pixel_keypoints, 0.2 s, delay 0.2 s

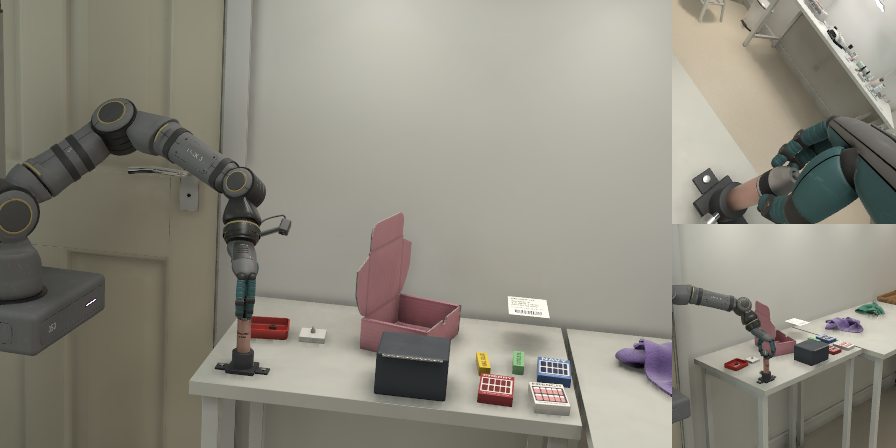R -155 146 1711, -6 97 24, 6 24 -97, 25, tips 11 21 104, 19 58 105, 3 59 105. Camera 1428, 6 -97 -24

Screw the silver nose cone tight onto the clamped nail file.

R411527501397622496420632506t501498501i500501500m500501500
